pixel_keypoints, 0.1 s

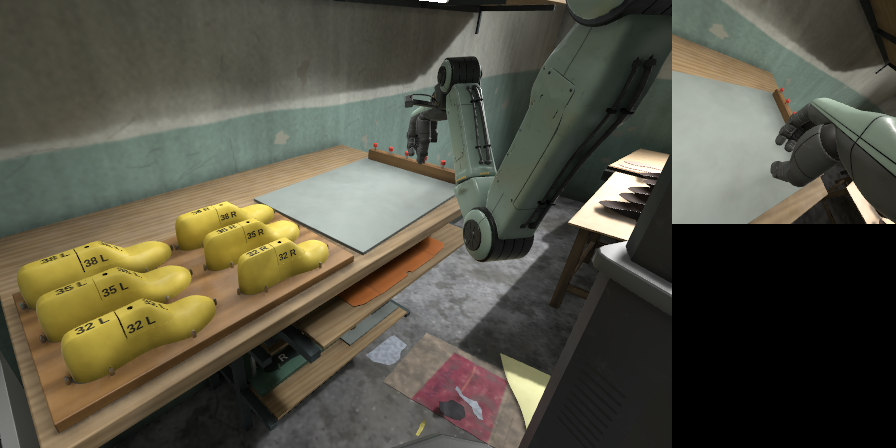R 225 -192 981, -2 82 57, -6 -57 82, 28, tips 19 32 149, 31 80 150, 8 79 150, -13 48 79. Base. Camera 444, 2 -88 -48

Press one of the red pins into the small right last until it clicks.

R605325530600395527595383532t500500500i500500500m500500500r500501500 B500500500
